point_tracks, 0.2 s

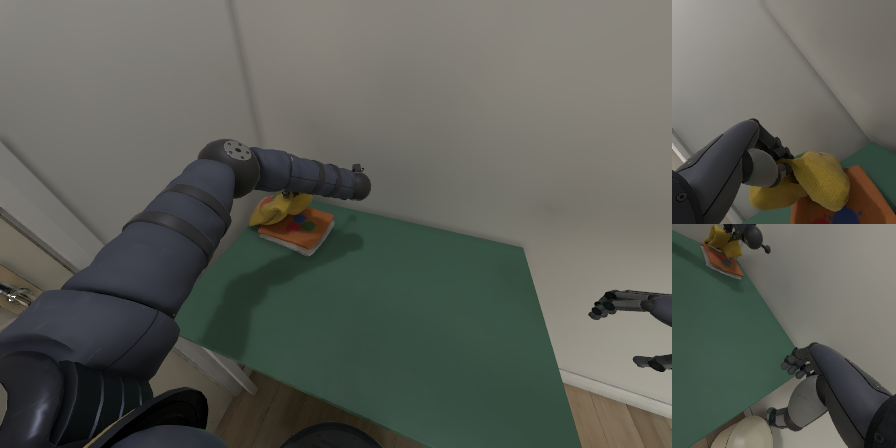R 482 189 398, -5 61 79, -27 -77 57, 60, tips 15 9 124, 21 84 125, 4 84 125, -13 84 122, -27 87 109. L -134 -100 715, -62 38 69, 69 68 25, 0, tips 13 -39 125, 21 -52 126, 2 -50 126, -13 -47 122, -27 -49 109. Base. Head 20 43. Camera 574, 0 -73 -68
0: (714.3, 313.4, 0.303)
1: (644.4, 361.2, 0.375)
2: (598.3, 311.3, 0.421)
3: (0.015, 0.009, 0.124)
4: (0.021, 0.084, 0.125)
5: (0.004, 0.084, 0.125)
6: (-0.013, 0.084, 0.122)
7: (-0.027, 0.087, 0.109)
10: (312.6, 168.5, 0.633)
11: (293.2, 192.3, 0.718)
12: (288.3, 187.6, 0.713)
13: (0.013, -0.039, 0.125)
14: (0.021, -0.052, 0.126)
15: (0.002, -0.050, 0.126)
16: (-0.013, -0.047, 0.122)
17: (-0.027, -0.049, 0.109)
base: (0.000, 0.000, 0.000)
head: (0.352, 0.750)

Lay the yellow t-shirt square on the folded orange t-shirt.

0: (714.2, 313.6, 0.303)
1: (644.3, 361.3, 0.375)
2: (598.3, 311.5, 0.421)
3: (0.015, 0.009, 0.125)
4: (0.021, 0.085, 0.125)
7: (-0.028, 0.087, 0.109)
10: (316.6, 172.6, 0.637)
11: (296.9, 195.8, 0.722)
12: (292.0, 191.1, 0.717)
13: (0.019, -0.072, 0.108)
14: (0.019, -0.031, 0.116)
15: (0.005, -0.040, 0.120)
head: (0.350, 0.750)
